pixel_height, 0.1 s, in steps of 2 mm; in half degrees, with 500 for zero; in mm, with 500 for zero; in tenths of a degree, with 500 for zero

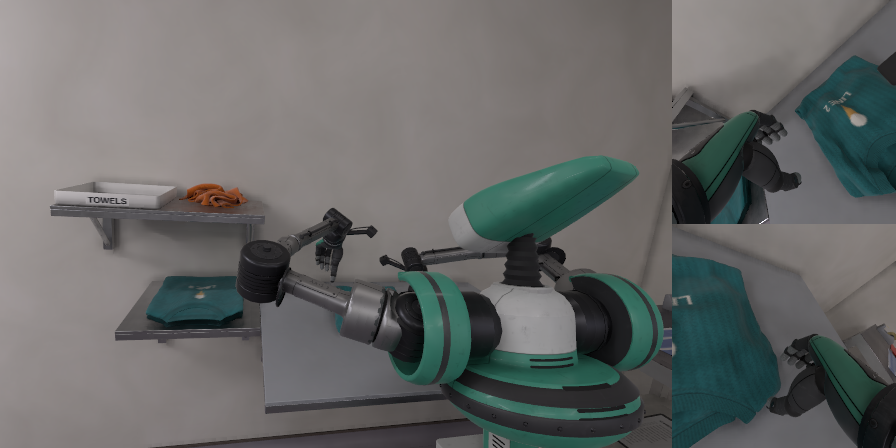R 301 469 1096, 3 100 2, 62 -4 78, 61, tips 15 8 125, 21 85 126, 4 85 125, -13 86 122, -28 88 109. L 18 360 1088, -2 99 10, 11 10 -99, 61, tips 15 -9 125, 21 -85 126, 4 -85 125, -13 -86 122, -28 -88 109. Base. Camera 1354, 2 19 98, 100 -9 0

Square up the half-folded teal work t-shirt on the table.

R416312440500506500501t500500500i500500500m500500500r500500500l500499500 L331271497500500500499t500499500i500501500m500501500r500500500l500501500
